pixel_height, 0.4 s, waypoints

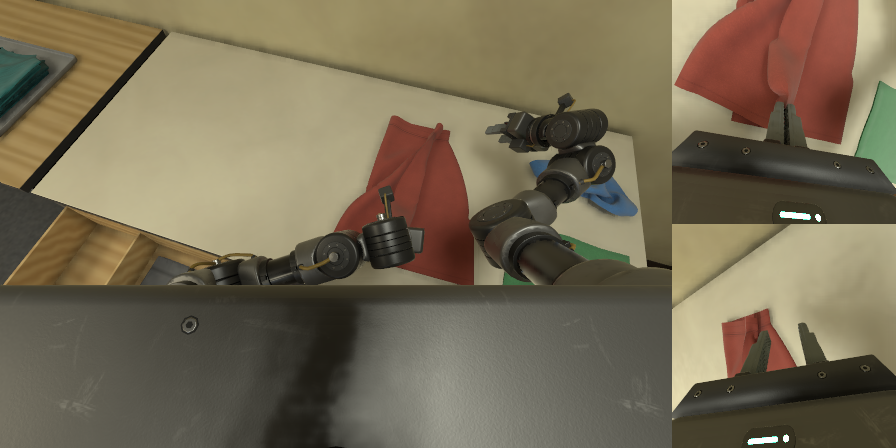R 433 607 533, -22 77 60, 88 42 -21, 40. L 142 615 247, 28 87 41, 96 -22 -20, 4. Base. Head 0 66. Camera 876, 0 91 41, 100 0 0

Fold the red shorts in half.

R500136268500501500500 L395233262500499500496 B500500487 E501500
